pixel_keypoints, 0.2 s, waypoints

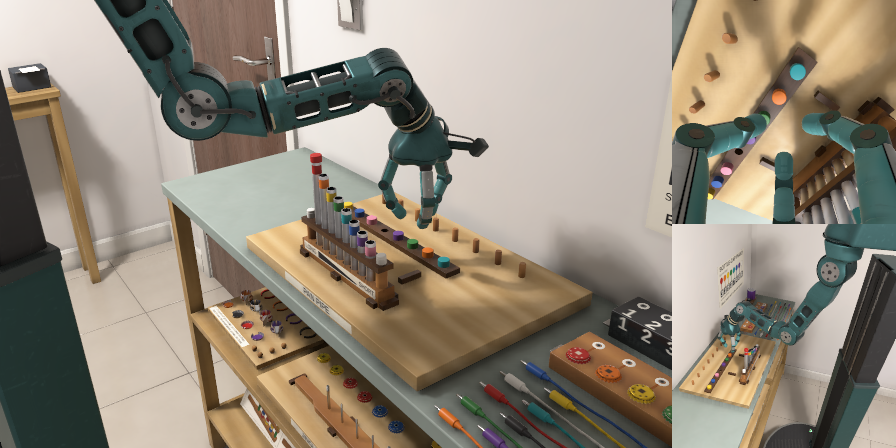R 133 -19 1072, 3 90 44, -79 29 -54, 39, tips 0 -28 152, 24 14 152, -24 14 152. Base. Camera 573, -5 -90 -44

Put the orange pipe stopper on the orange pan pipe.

R590403512603496512574514511t500499500i500500500m499500500 B500500500
